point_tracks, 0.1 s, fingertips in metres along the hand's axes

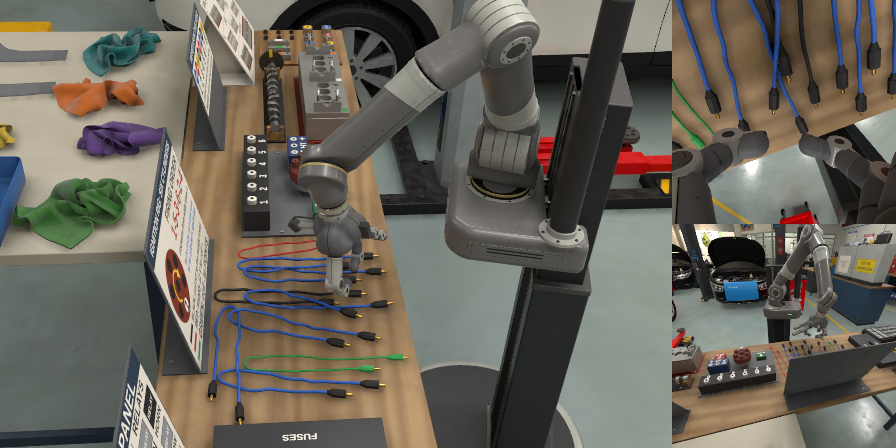R 30 110 1656, 19 76 63, 34 -65 68, 28, tips 0 -27 158, 30 124 158, 0 25 160, -30 124 158. Base. Camera 1171, 3 -80 -60
0: (338.7, 232.9, 1.581)
1: (345.8, 285.3, 1.639)
2: (353.5, 268.9, 1.672)
3 thumb: (0.000, -0.027, 0.158)
4 index: (0.030, 0.124, 0.158)
5 middle: (0.000, 0.025, 0.160)
6 ring: (-0.030, 0.124, 0.158)
base: (0.000, 0.000, 0.000)

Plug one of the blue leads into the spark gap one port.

0: (338.1, 238.3, 1.582)
1: (345.3, 290.8, 1.639)
2: (353.0, 274.5, 1.672)
4 index: (0.030, 0.125, 0.157)
6 ring: (-0.030, 0.125, 0.157)
